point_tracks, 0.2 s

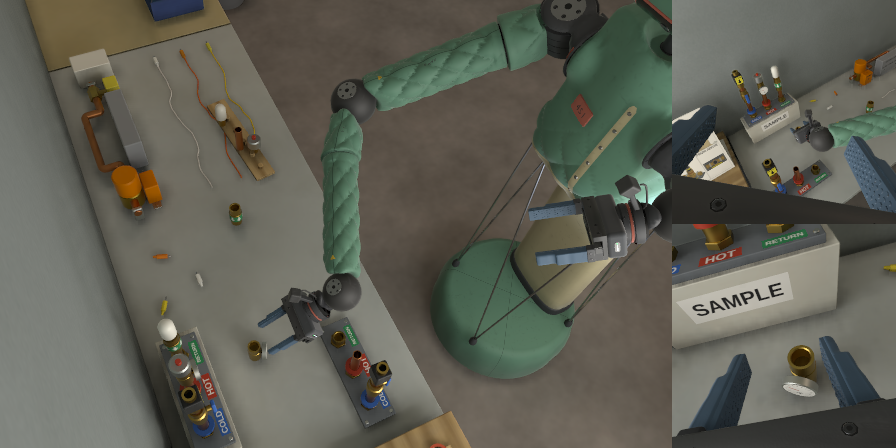R -156 263 1466, -82 53 23, -39 -80 45, 60. L 331 18 1021, -95 15 29, 15 -58 80, 110. Base. Camera 1523, 6 -51 -86
0: (309.5, 310.2, 1.438)
1: (273.9, 350.9, 1.448)
2: (262.2, 320.8, 1.484)
10: (618.4, 223.0, 0.987)
11: (534.9, 211.1, 1.073)
12: (543.4, 259.0, 0.969)
base: (0.000, 0.000, 0.000)

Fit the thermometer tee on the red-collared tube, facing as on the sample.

0: (300.4, 314.4, 1.451)
1: (264.0, 353.5, 1.463)
2: (253.9, 323.1, 1.499)
10: (618.5, 223.0, 0.987)
11: (534.9, 211.2, 1.073)
12: (543.5, 258.9, 0.969)
